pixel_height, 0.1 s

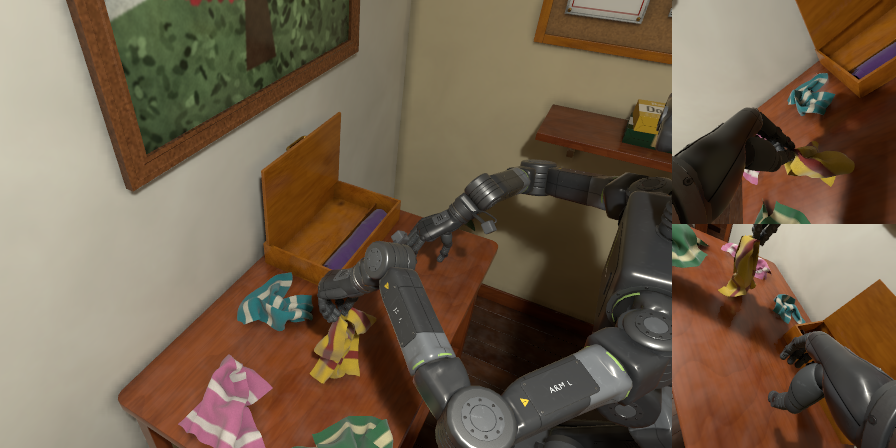R 235 849 932, -8 100 -1, -99 -8 -12, 54, tips 15 13 124, 21 81 125, 4 82 125, -12 82 122, -28 84 109. L 12 789 706, 0 100 0, 88 0 -47, 0, tips 16 -39 125, 23 -51 126, 5 -49 125, -12 -47 122, -28 -49 109. Camera 982, 0 62 78, 100 0 0

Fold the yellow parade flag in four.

R426257133t500500500i500500500m500500500r500500500l500500500 L343295220500500500501t502475490i496515494m500505498r500500500l500500500
